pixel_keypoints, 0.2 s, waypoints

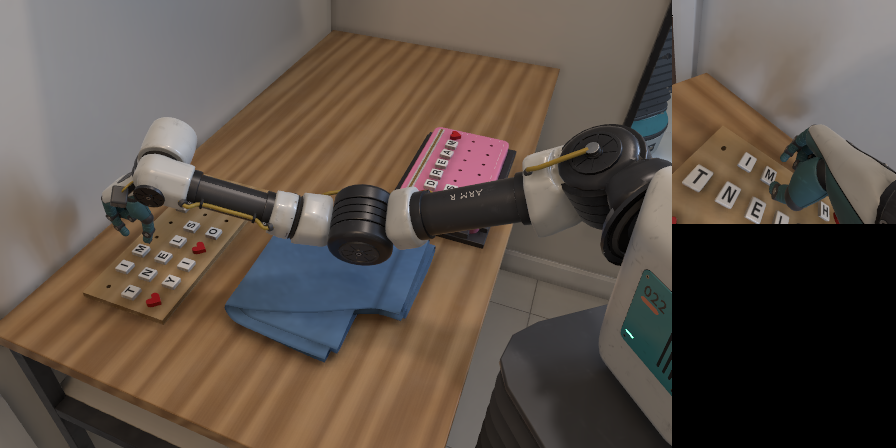R -352 16 980, 0 76 66, -92 -25 29, 19, tips 15 23 125, 15 70 126, 7 44 74, -10 40 66, -22 39 60. Base. Camera 710, 0 -76 -65

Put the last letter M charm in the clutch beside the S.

R287446516312530515294522515t500500500i500500501m500499499r500500500l500500500 B500500500
